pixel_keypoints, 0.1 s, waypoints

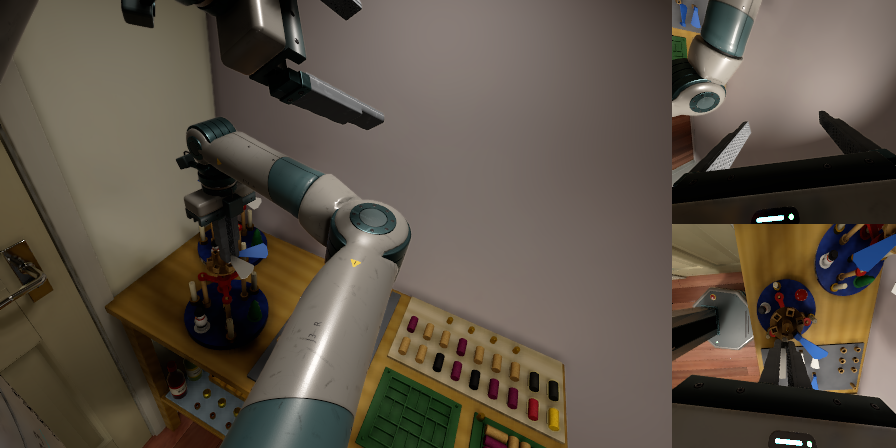R -230 64 771, -7 80 60, 62 -44 65, 12. L 24 -179 392, 63 4 78, -16 -97 18, 128. Base. Camera 1610, 12 -77 -63

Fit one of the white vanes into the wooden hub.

R387475500390546505397539495 L439172499510169499533348499 B500499500
